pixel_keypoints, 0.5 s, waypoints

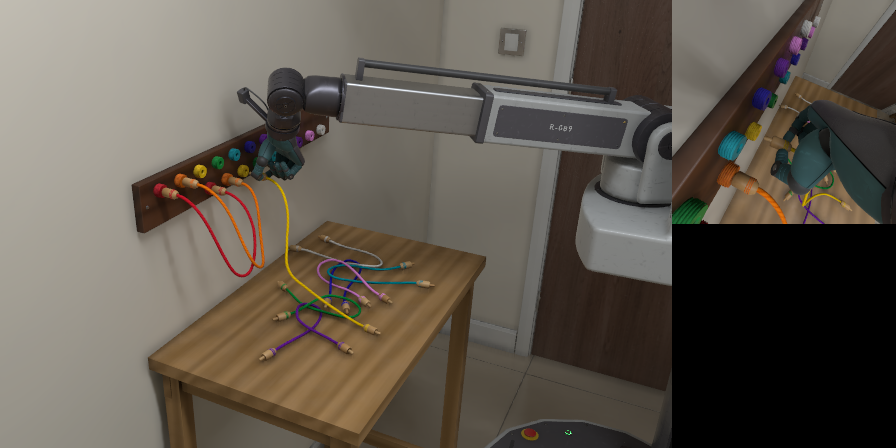R -153 -86 1441, -48 84 25, 42 -3 91, 0, tips 17 35 105, 19 59 104, 7 32 69, -8 28 63, -17 31 55. Base. Camera 784, 1 -91 -42

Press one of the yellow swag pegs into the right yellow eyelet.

R448361499418434500425436503t502515490i503485490m500501500r500500498l501500501 B500500500
